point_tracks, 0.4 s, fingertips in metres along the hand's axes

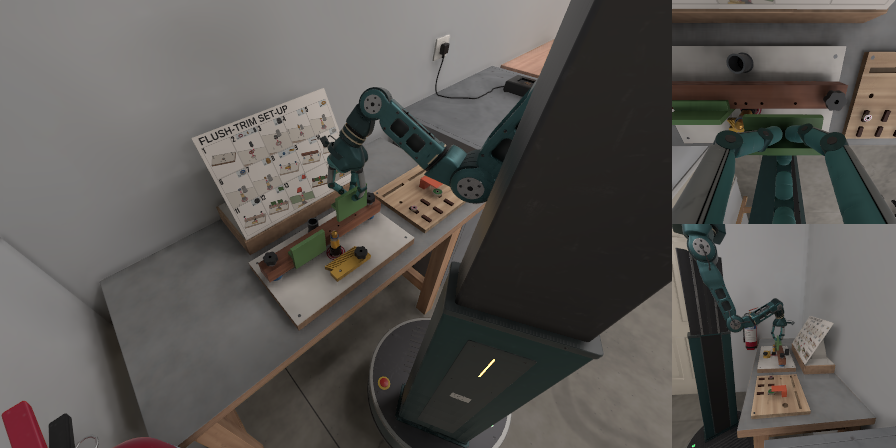R 39 -83 821, 9 72 69, 98 -17 5, 9, tips 0 -12 150, 9 5 152, -14 8 153. Base. Camera 709, -5 -69 -72
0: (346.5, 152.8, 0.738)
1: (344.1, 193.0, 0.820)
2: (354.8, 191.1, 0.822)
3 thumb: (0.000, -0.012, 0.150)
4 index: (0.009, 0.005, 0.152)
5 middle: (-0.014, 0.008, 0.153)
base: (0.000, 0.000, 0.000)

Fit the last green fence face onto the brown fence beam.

0: (345.0, 162.5, 0.750)
1: (344.2, 201.0, 0.832)
2: (351.4, 199.8, 0.833)
3 thumb: (0.000, -0.002, 0.145)
4 index: (-0.008, -0.004, 0.140)
5 middle: (0.006, -0.003, 0.140)
